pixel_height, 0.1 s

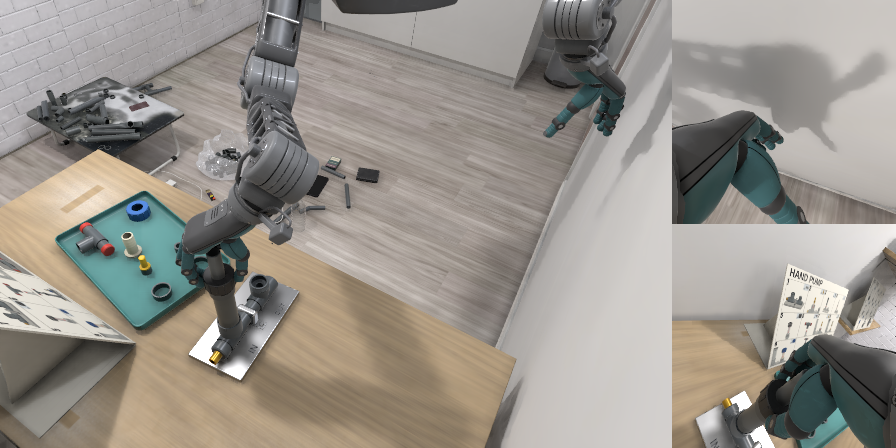R -154 571 444, 0 100 0, -100 0 -8, 40, tips 16 17 124, 24 73 125, 6 72 125, -10 43 56. L 449 450 695, -6 100 1, -97 -6 -23, 96, tips 15 12 123, 21 -106 124, 4 -106 125, -13 -107 122. Base. Camera 766, 3 71 70, 100 -5 0

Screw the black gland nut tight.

R217275195500484500505t499497500i500504500m500504500r500500500 B500500500
